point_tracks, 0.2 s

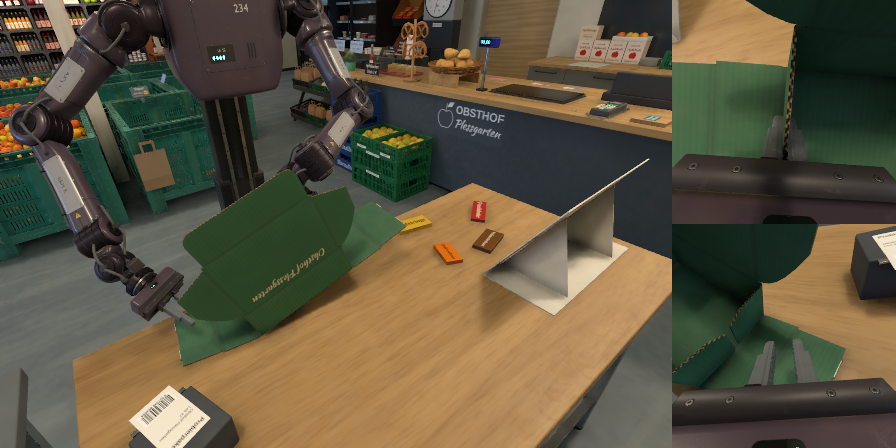R -318 206 802, 85 53 -2, -41 62 -67, 20. L -1 61 908, 50 80 33, -81 57 -16, 2. Base. Camera 1427, -5 -85 -53
0: (148.5, 286.1, 0.804)
1: (199.1, 307.7, 0.815)
2: (187.0, 321.9, 0.788)
10: (309.8, 208.7, 0.869)
11: (331.0, 249.7, 0.906)
12: (338.2, 244.6, 0.910)
base: (0.000, 0.000, 0.000)

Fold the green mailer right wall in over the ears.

0: (144.5, 281.7, 0.797)
1: (193.3, 308.3, 0.810)
2: (179.9, 322.3, 0.785)
10: (296.0, 203.9, 0.844)
11: (324.7, 242.0, 0.884)
12: (330.7, 236.5, 0.886)
